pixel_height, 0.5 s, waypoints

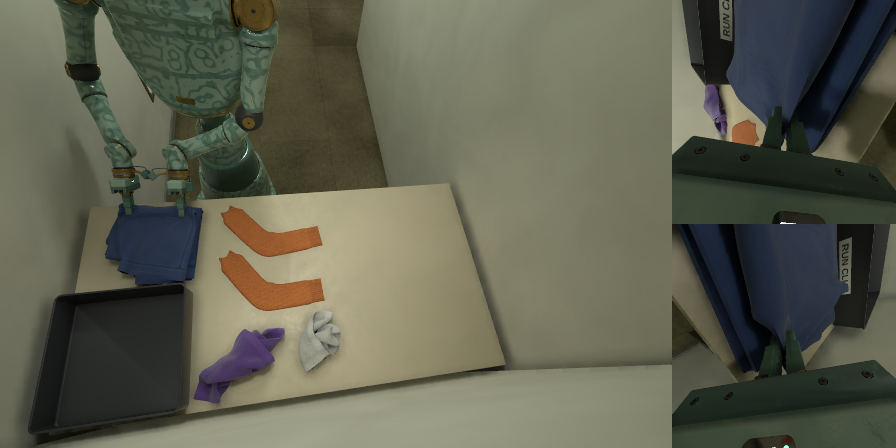R -624 1127 539, 5 65 -76, 4 -76 -65, 7. L -444 1126 541, 3 64 -77, -3 77 64, 8. Base. Camera 1186, 9 90 42, 100 -10 0

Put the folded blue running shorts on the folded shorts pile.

R130207057496502499499 L182209059496498500496 B500500500
